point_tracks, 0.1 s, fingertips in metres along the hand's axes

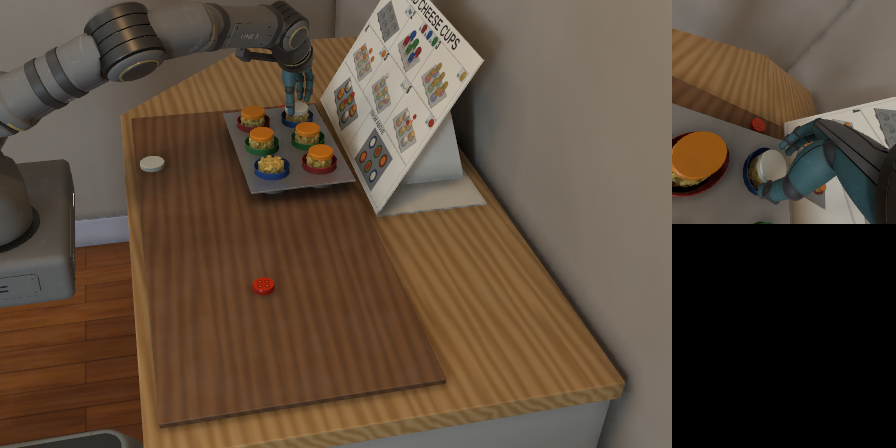R -71 -222 1560, -3 82 57, 28 -54 79, 50, tips 13 8 105, 17 70 106, 3 71 106. Base. Camera 788, 3 -82 -57
0: (296.5, 39.2, 1.491)
1: (289.9, 109.5, 1.532)
2: (302.0, 93.0, 1.587)
3 thumb: (0.013, 0.008, 0.105)
4 index: (0.017, 0.070, 0.106)
5 middle: (0.003, 0.071, 0.106)
base: (0.000, 0.000, 0.000)

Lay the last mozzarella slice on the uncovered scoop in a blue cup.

0: (280.4, 32.5, 1.469)
1: (275.0, 104.1, 1.510)
2: (286.3, 87.3, 1.566)
